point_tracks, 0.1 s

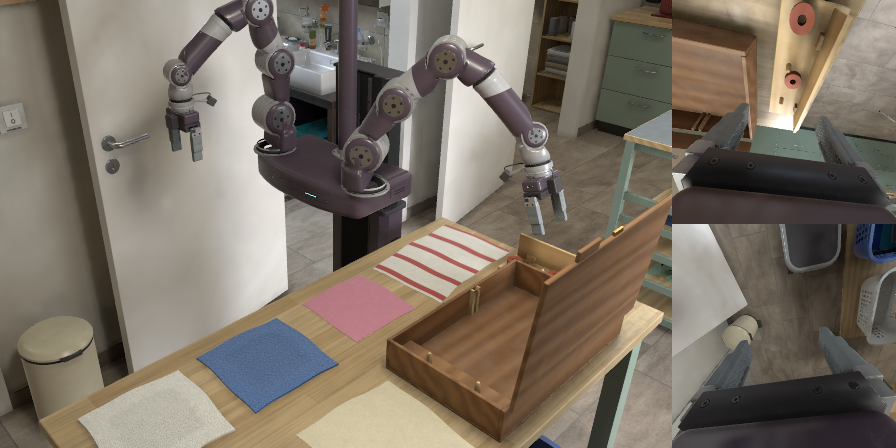R -420 -204 1894, 0 88 47, 70 34 -63, 94. L 526 -3 1657, 26 94 20, 72 -33 61, 94. Base. Camera 953, 0 -88 -47
0: (181.0, 109.4, 1.837)
1: (174.6, 145.0, 1.930)
2: (197.3, 155.9, 1.858)
10: (538.9, 175.2, 1.633)
11: (560.7, 214.5, 1.691)
12: (536.1, 229.7, 1.622)
base: (0.000, 0.000, 0.000)

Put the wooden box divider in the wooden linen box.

0: (181.6, 109.2, 1.836)
1: (175.2, 144.8, 1.929)
2: (197.9, 155.8, 1.857)
10: (554.2, 184.2, 1.642)
11: (566.5, 225.2, 1.699)
12: (550.9, 235.3, 1.655)
base: (0.000, 0.000, -0.001)
